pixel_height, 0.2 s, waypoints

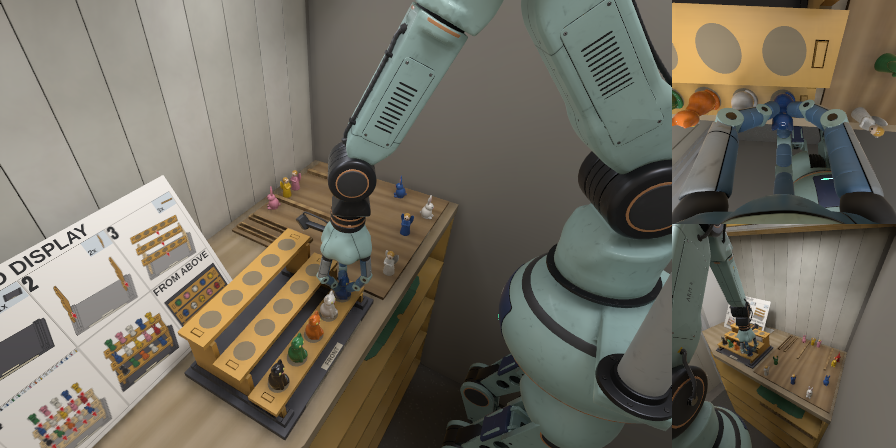R 12 555 517, -4 100 1, 85 3 53, 11, tips 0 -14 146, 11 6 146, -12 7 146. Base. Camera 643, 0 62 78, 100 0 0

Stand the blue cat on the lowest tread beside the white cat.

R342282086500499501498t500499500i501500500m499501500 B500500500
